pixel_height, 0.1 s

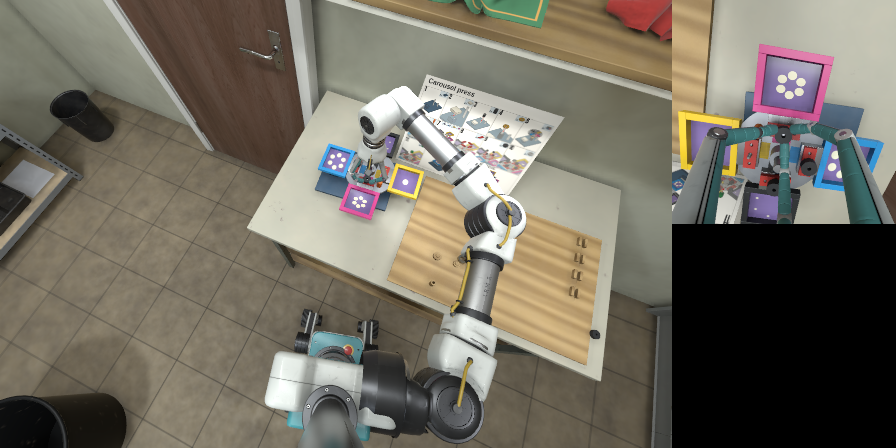R 100 855 488, 0 100 0, -76 1 65, 20, tips 0 -17 198, 14 8 198, -14 9 199. Base. Camera 957, 0 93 36, 100 0 0

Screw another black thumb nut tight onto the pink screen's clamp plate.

R366178105500496500486t500505498i494497498m506496498 B500500500
